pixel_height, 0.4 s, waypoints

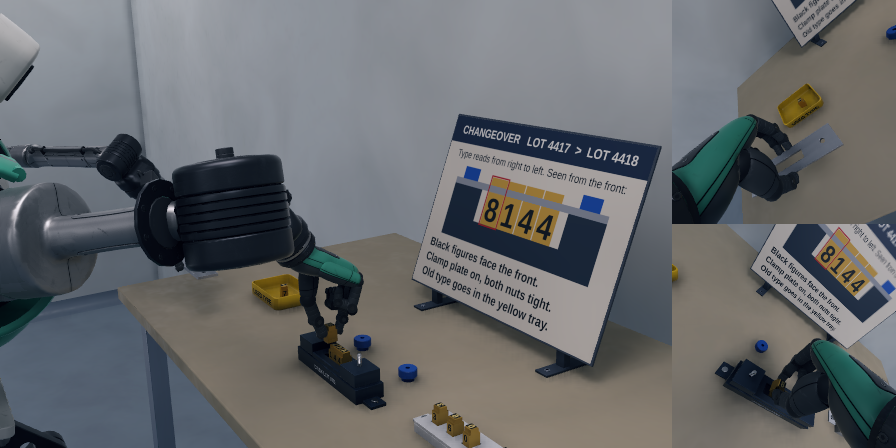R -23 440 1046, 0 100 1, 88 0 48, 4, tips 15 33 124, 16 59 126, 6 45 63, -10 42 56, -22 41 51. L -266 425 1326, 0 100 0, -87 0 -49, 30, tips 15 -23 124, 24 -68 125, 7 -69 125, -10 -43 56, -22 -41 51. Base. Camera 511, -1 27 96, 100 4 0

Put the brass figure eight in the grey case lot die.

R330338052500500500496t502515495i503485494m500500500r500500500l501499501 L192260086500500500485t503476493i497515495m499508497r500500500l501501501 B500500500
